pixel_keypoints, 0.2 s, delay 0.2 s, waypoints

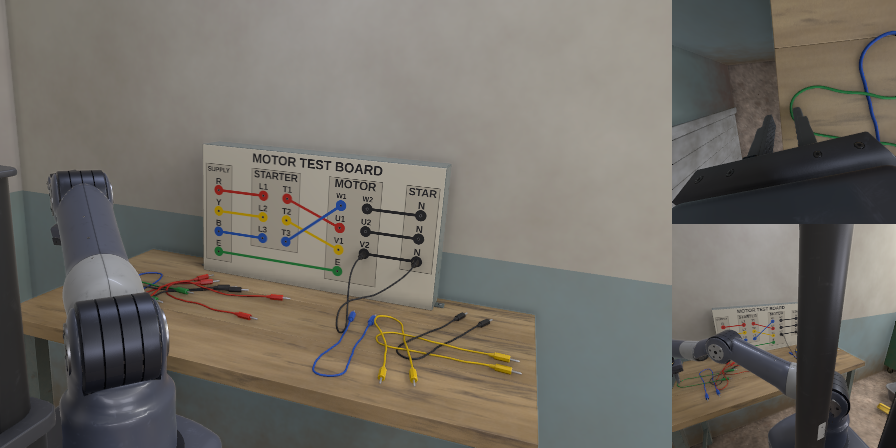R -626 108 1356, -2 87 49, 99 8 -11, 28. Base. Camera 503, 5 -97 -25

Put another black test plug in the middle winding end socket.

R239455485241518486259521486 B501500500
